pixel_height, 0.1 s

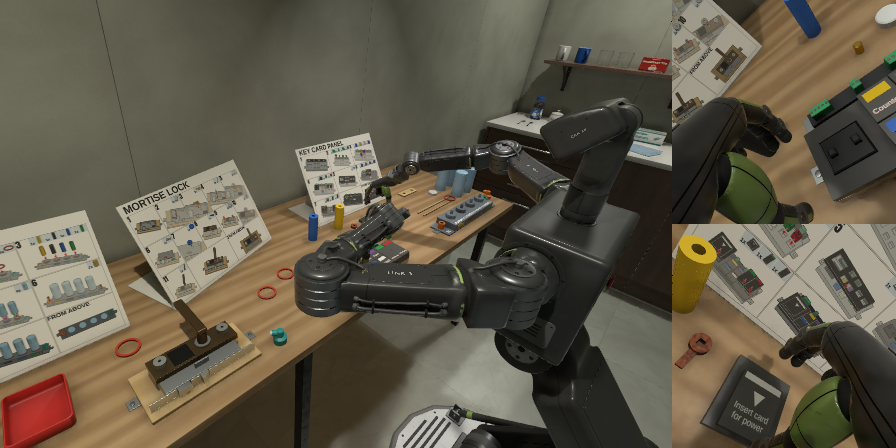R 203 622 1248, 1 100 -1, -75 1 66, 81, tips 14 -1 124, 23 95 126, 6 95 125, -10 40 66, -21 39 59. L 84 598 823, 1 100 0, 71 0 -71, 60, tips 15 -9 124, 23 -85 125, 6 -84 125, -10 -40 66, -21 -40 59. Base. Camera 703, 3 50 87, 100 -7 0

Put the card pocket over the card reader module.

R377205075501500501499t500500500i500500500m500500500r500500500l500500500 L351263105500500500501t500500500i500500500m500500500r500500500l500500500 B500500500
